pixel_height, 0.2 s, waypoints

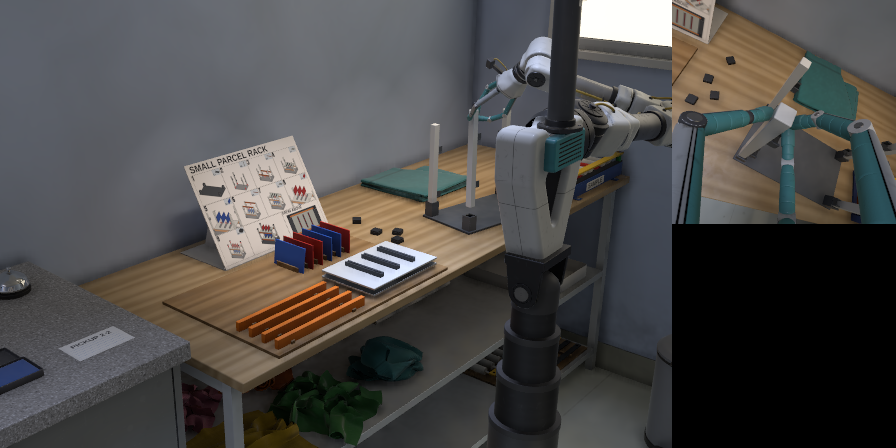R 394 591 2409, -48 69 54, 75 0 66, 11, tips 0 -19 198, 3 8 195, -4 8 197. Base. Camera 945, 0 36 93, 100 0 0

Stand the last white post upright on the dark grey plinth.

R475121337500503500522t500534487i474478484m527478483 B500500500
